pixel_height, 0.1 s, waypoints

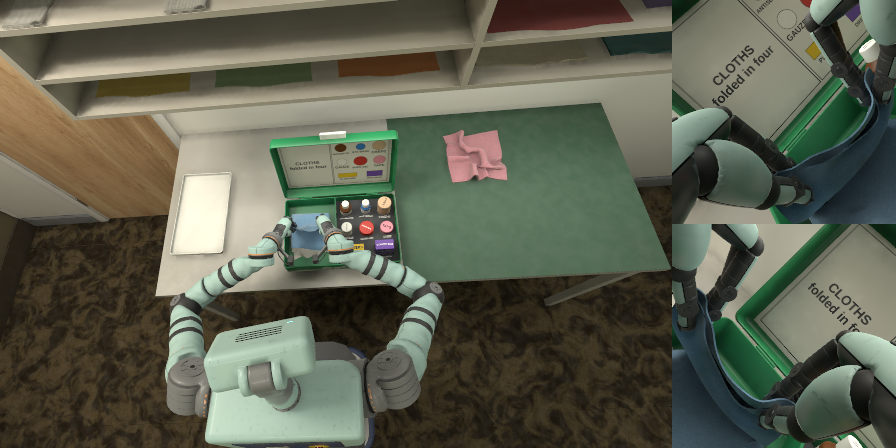R -132 1117 474, -20 93 32, -30 -37 88, 0, tips 13 33 105, 18 42 105, 3 41 106. L -227 1117 471, 18 92 34, -24 37 -90, 0, tips 15 -32 106, 18 -43 106, 4 -40 106. Base. Camera 1209, -7 92 39, 100 7 0

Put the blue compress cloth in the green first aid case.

R321230078499500500500t505531483i498481489m501488492 L293232078501499500500t502464482i498521489m501511492 B500501500
